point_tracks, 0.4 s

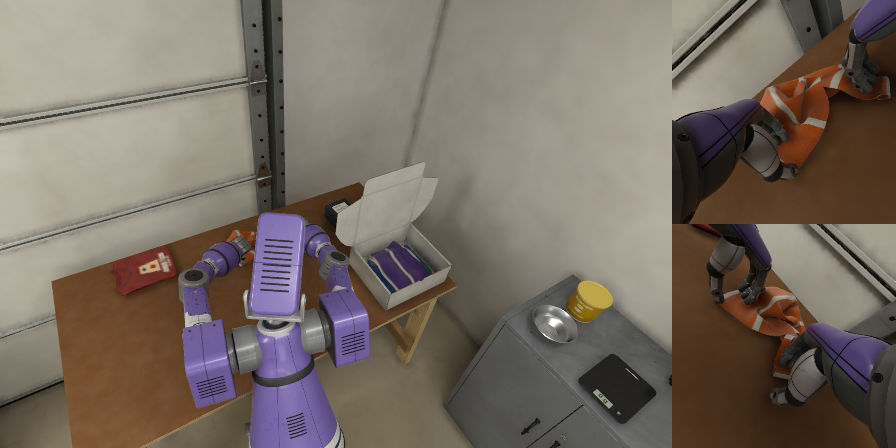R -265 111 1812, -8 71 70, -83 -44 35, 40, tips 15 19 124, 21 74 126, 4 74 125, -13 75 122. L -419 152 1757, -8 71 70, 42 66 -62, 38, tips 15 -20 124, 21 -73 126, 4 -74 125, -13 -74 122. Base. Camera 1390, 8 -71 -70
0: (275.9, 229.0, 1.728)
1: (281.8, 250.4, 1.801)
2: (271.5, 244.3, 1.822)
3: (0.015, 0.019, 0.124)
4: (0.021, 0.074, 0.126)
5: (0.004, 0.074, 0.125)
6: (-0.013, 0.075, 0.122)
10: (237.4, 239.0, 1.672)
11: (241.8, 262.3, 1.739)
12: (238.3, 252.9, 1.775)
13: (0.015, -0.020, 0.124)
14: (0.021, -0.073, 0.126)
15: (0.004, -0.074, 0.125)
16: (-0.013, -0.074, 0.122)
base: (0.000, 0.000, 0.000)

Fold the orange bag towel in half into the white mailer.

0: (275.9, 229.5, 1.730)
1: (281.8, 250.9, 1.804)
2: (271.6, 244.8, 1.825)
5: (0.004, 0.075, 0.125)
6: (-0.013, 0.076, 0.122)
10: (237.5, 239.9, 1.677)
11: (241.9, 263.1, 1.743)
12: (238.4, 253.8, 1.779)
13: (0.015, -0.021, 0.125)
16: (-0.013, -0.075, 0.122)
